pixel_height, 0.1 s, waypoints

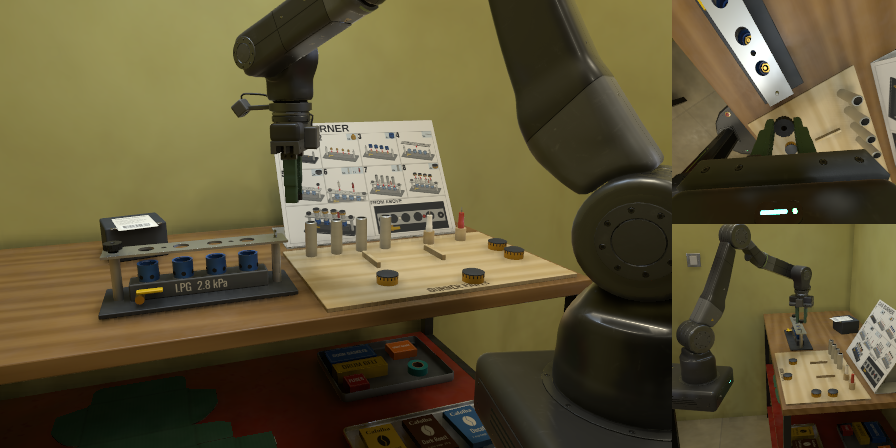R -74 159 859, 0 100 0, 13 0 99, 26. Base. Camera 325, 0 24 97, 100 1 0

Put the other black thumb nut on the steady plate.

R280190172499487501491 B500500500
